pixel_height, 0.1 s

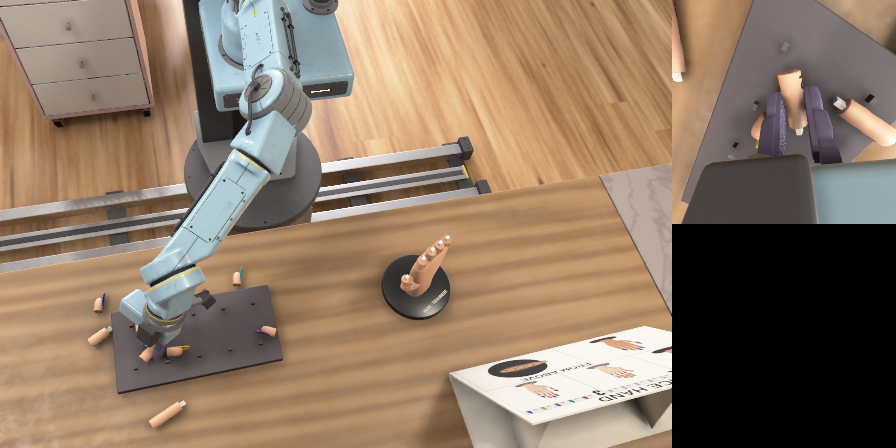R -209 1101 357, -23 92 -33, -81 1 58, 16. Base. Camera 1129, 9 87 49, 100 -10 0

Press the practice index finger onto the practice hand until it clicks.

R155349028500500500484
